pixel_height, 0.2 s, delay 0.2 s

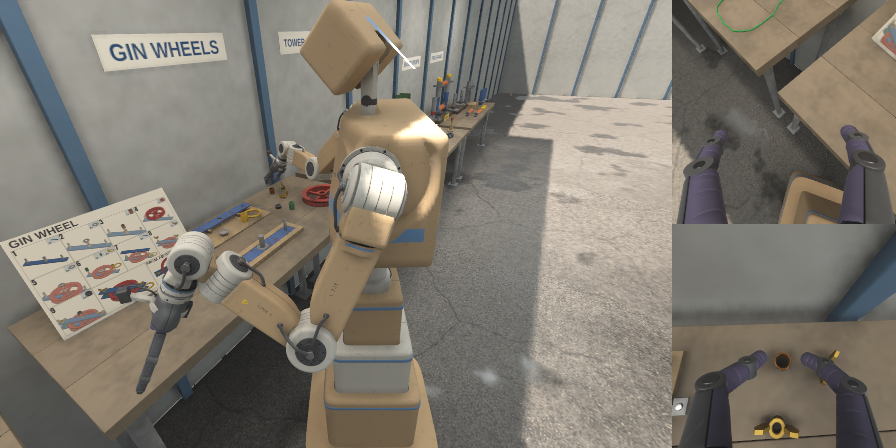R -351 611 1491, -49 79 36, 59 0 81, 38, tips 0 -28 146, 0 27 147. L -384 514 404, -51 84 -18, -32 1 95, 126, tips 0 75 146, 0 -74 147. Base. Camera 678, -2 51 86, 100 4 0

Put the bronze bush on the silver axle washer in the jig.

R271184042500500500501t500500500i500499500 L148351164i500500500 B500500500
